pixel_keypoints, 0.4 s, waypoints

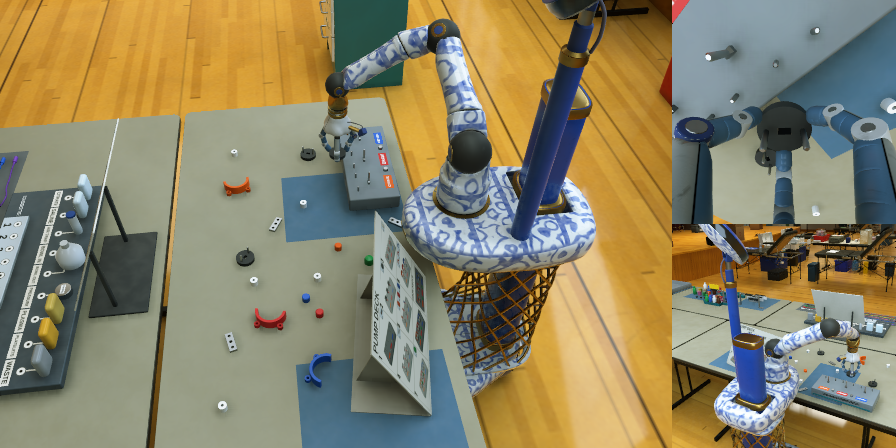R 5 -235 1954, 0 68 73, -88 34 -32, 48, tips 0 -32 146, 28 16 146, -27 16 146. Base. Camera 2166, -1 -69 -73

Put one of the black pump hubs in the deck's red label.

R522331492526370495516383490t500512496i485491495m515491494 B500500500
